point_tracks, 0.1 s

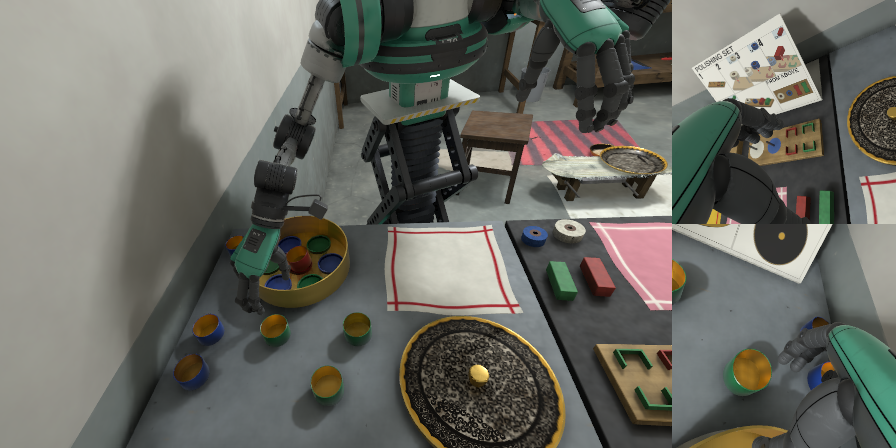R -126 130 646, 12 75 65, -53 60 -60, 72, tips 15 3 124, 23 90 125, 6 90 125, -10 41 66, -22 39 60. L 295 -159 449, 12 76 64, -29 -59 75, 96, tips 15 12 123, 21 -106 124, 4 -106 125, -13 -107 122, -28 -104 102. Base. Camera 586, -12 -76 -64
0: (253.2, 246.5, 0.568)
1: (284.9, 273.4, 0.674)
2: (254.4, 307.8, 0.618)
3: (0.015, 0.003, 0.124)
4: (0.023, 0.090, 0.125)
5: (0.006, 0.090, 0.125)
6: (-0.010, 0.041, 0.066)
7: (-0.022, 0.039, 0.060)
10: (585.2, 0.0, 0.372)
11: (522.3, 92.8, 0.493)
12: (590.1, 120.9, 0.405)
13: (0.015, 0.012, 0.123)
14: (0.021, -0.106, 0.124)
15: (0.004, -0.106, 0.125)
16: (-0.013, -0.107, 0.122)
17: (-0.028, -0.104, 0.102)
base: (0.000, 0.000, 0.000)

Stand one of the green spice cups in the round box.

0: (247.7, 270.5, 0.550)
1: (281.6, 294.9, 0.655)
2: (248.5, 331.5, 0.601)
3: (0.015, 0.002, 0.124)
5: (0.006, 0.091, 0.125)
6: (-0.010, 0.040, 0.066)
7: (-0.021, 0.039, 0.060)
10: (585.3, 0.2, 0.372)
11: (522.3, 92.9, 0.493)
12: (590.1, 121.1, 0.405)
